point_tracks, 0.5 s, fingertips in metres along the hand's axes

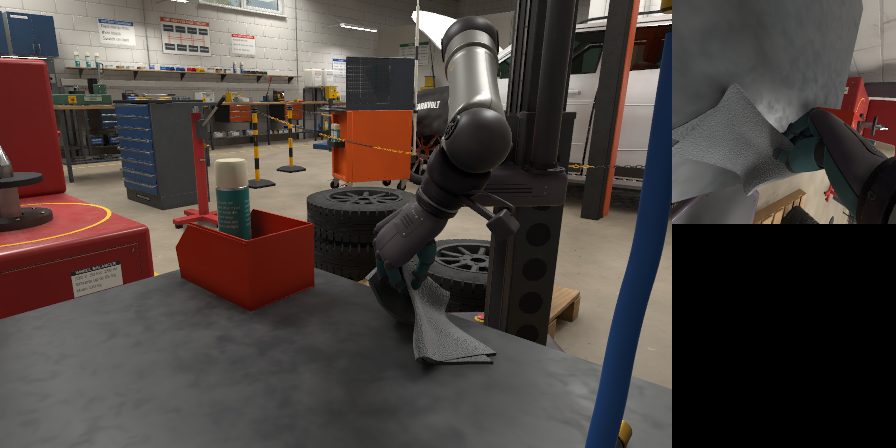R 110 86 694, 19 65 74, -92 38 -10, 0, tips 20 41 124, 21 56 127, 4 52 125, -12 48 122, -28 49 109. Camera 346, 0 -97 -26
0: (402.6, 229.9, 0.605)
1: (415.2, 278.5, 0.695)
2: (403.0, 283.8, 0.693)
3 thumb: (0.020, 0.041, 0.124)
4 index: (0.021, 0.056, 0.127)
5 middle: (0.004, 0.052, 0.125)
6 ring: (-0.012, 0.048, 0.122)
7 little: (-0.028, 0.049, 0.109)

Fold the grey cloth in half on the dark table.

0: (367.0, 231.9, 0.623)
1: (397.8, 279.9, 0.703)
2: (385.6, 285.3, 0.705)
3 thumb: (0.018, 0.061, 0.115)
4 index: (0.020, 0.041, 0.120)
5 middle: (0.004, 0.047, 0.122)
6 ring: (-0.013, 0.048, 0.121)
